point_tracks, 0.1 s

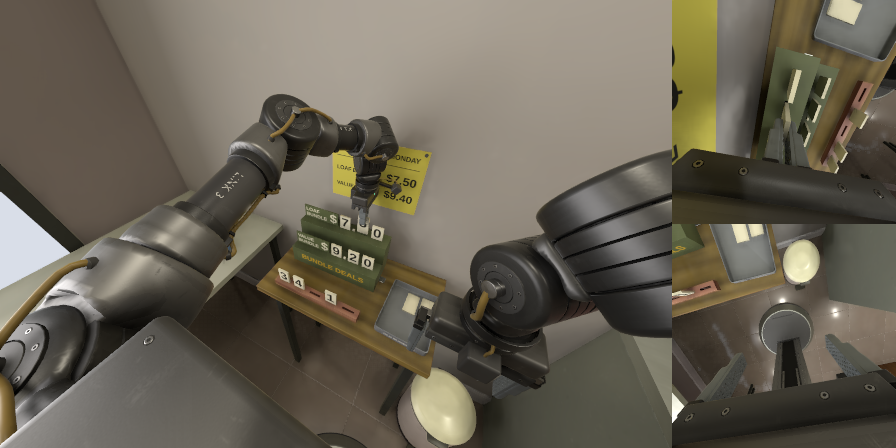R 174 206 331, 0 76 65, 87 32 -38, 110. L 91 -14 740, 0 76 65, -46 58 -68, 5. Base. Camera 684, 0 -76 -65
0: (488.3, 324.3, 0.254)
1: (408.8, 339.5, 0.356)
2: (503.0, 388.8, 0.307)
10: (365.7, 187.5, 0.662)
11: (361.0, 221.1, 0.731)
12: (363.9, 216.7, 0.748)
base: (0.000, 0.000, 0.000)

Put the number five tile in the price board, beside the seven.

0: (488.3, 324.3, 0.254)
1: (408.7, 339.5, 0.356)
2: (502.9, 388.8, 0.307)
10: (365.5, 189.3, 0.666)
11: (360.8, 222.6, 0.735)
12: (363.8, 218.1, 0.753)
